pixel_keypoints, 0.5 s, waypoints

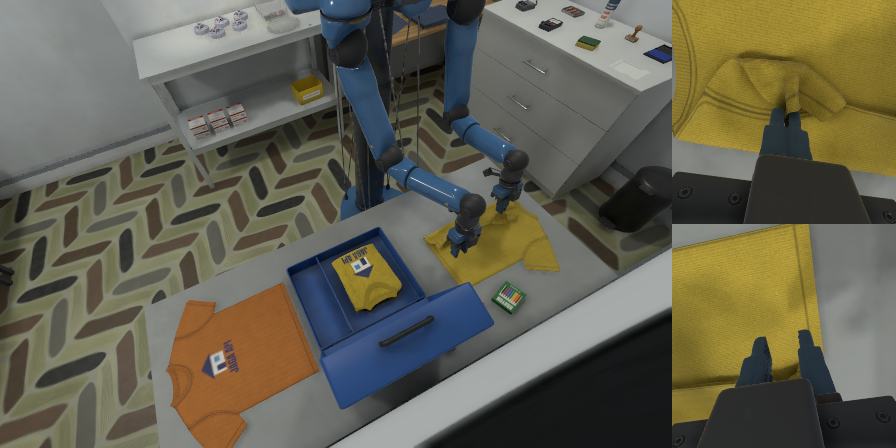R 426 93 1060, 13 65 75, -90 40 -19, 28. L 637 -59 1182, 16 68 72, -90 41 -18, 3. Base. Camera 1823, -8 -55 -83

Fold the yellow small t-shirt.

R627506500 L685446458669483467677477469 B500500500
